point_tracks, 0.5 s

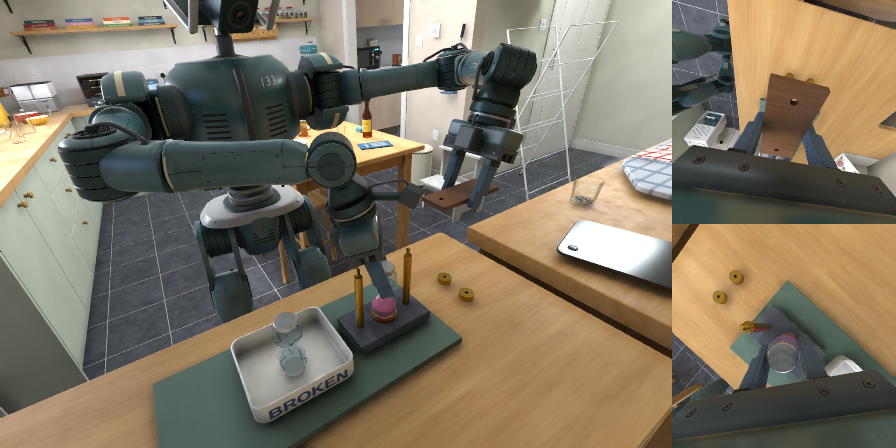R 76 87 511, 39 82 43, -9 49 -86, 39. L 218 -50 575, -23 92 32, 50 40 -77, 51. Base. Camera 437, -7 -87 -49
0: (355.4, 215.1, 0.460)
1: (382.8, 267.1, 0.536)
2: (384.3, 291.2, 0.486)
10: (485.5, 125.1, 0.536)
11: (476.3, 201.5, 0.548)
12: (444.1, 188.0, 0.602)
base: (0.000, 0.000, 0.000)

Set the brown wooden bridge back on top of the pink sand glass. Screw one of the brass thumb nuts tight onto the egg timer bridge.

0: (355.4, 215.0, 0.460)
1: (382.6, 264.2, 0.543)
2: (384.6, 294.6, 0.479)
10: (485.6, 125.0, 0.536)
11: (475.2, 200.9, 0.549)
12: (445.1, 188.3, 0.600)
